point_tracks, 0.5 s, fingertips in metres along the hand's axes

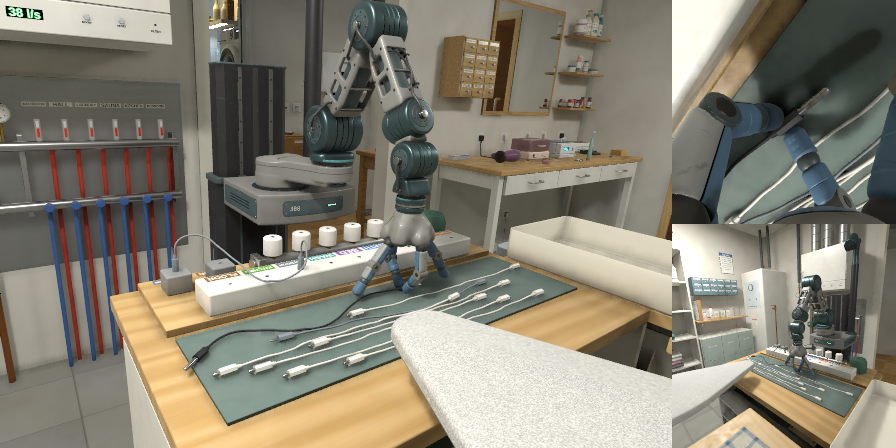R 142 126 944, -4 96 28, 49 26 -84, 8, tips 0 -14 156, 112 0 148, 0 13 156, -112 0 148. Base. Camera 1180, 4 -96 -28
0: (407.2, 228.1, 0.911)
1: (398.3, 280.1, 0.956)
2: (406.6, 285.1, 0.932)
3 thumb: (0.000, -0.014, 0.156)
4 index: (0.112, 0.000, 0.148)
5 middle: (0.000, 0.013, 0.156)
6 ring: (-0.112, 0.000, 0.148)
base: (0.000, 0.000, 0.000)

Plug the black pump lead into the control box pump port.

0: (409.8, 218.3, 0.907)
1: (402.0, 271.7, 0.949)
2: (407.9, 275.1, 0.932)
3 thumb: (0.000, -0.013, 0.156)
4 index: (0.112, 0.000, 0.147)
5 middle: (0.000, 0.011, 0.155)
